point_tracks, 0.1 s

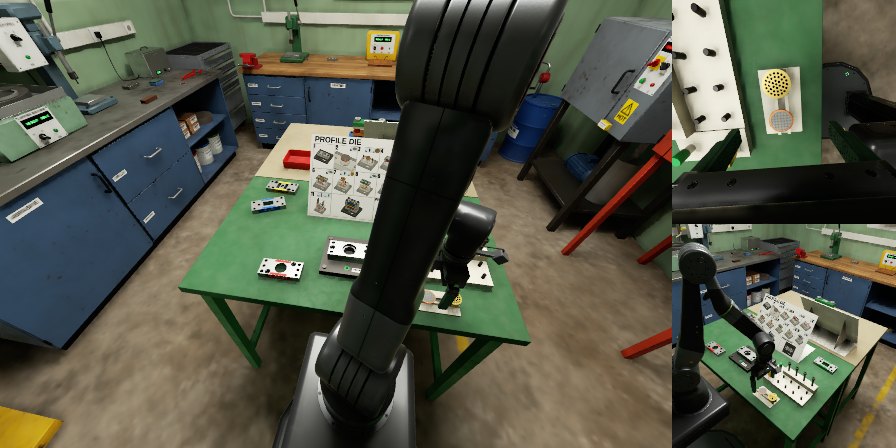R 274 159 670, 0 72 70, -16 69 -71, 110. Base. Camera 1538, 0 -71 -70
0: (454.3, 254.7, 0.586)
1: (436.5, 263.6, 0.715)
2: (442.7, 306.2, 0.624)
base: (0.000, 0.000, 0.000)

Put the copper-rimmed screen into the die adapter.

0: (451.9, 256.6, 0.592)
1: (435.5, 270.8, 0.708)
2: (439.6, 300.1, 0.644)
